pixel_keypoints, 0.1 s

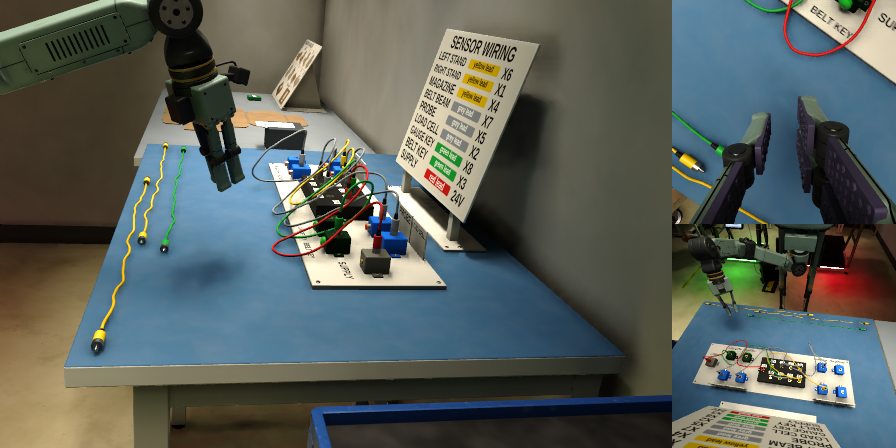R -169 -77 985, 16 83 53, 71 27 -65, 20. Base. Camera 397, 9 -94 -32

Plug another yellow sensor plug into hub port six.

R350307527350417516369425522 B500500500
